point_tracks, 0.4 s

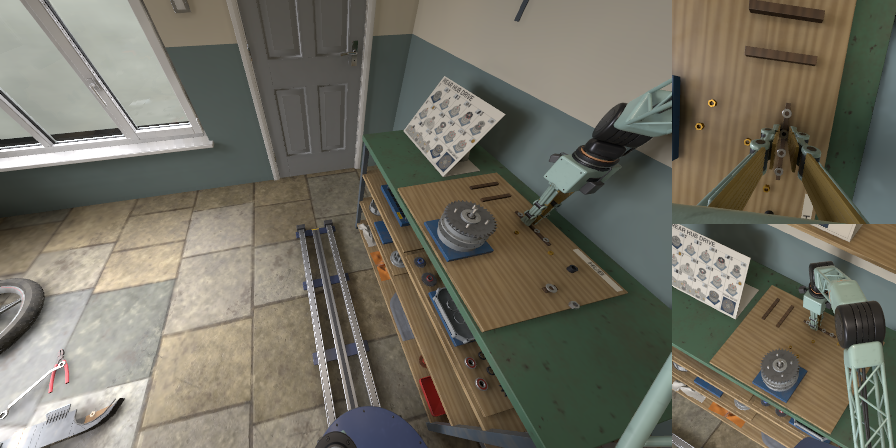R 701 -21 799, 0 64 77, 98 -17 14, 17. Camera 646, 0 -64 -77
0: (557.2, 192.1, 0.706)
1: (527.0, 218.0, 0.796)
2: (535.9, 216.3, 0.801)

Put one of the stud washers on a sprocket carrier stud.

0: (549.6, 182.3, 0.670)
1: (518.8, 210.0, 0.762)
2: (528.7, 209.7, 0.763)
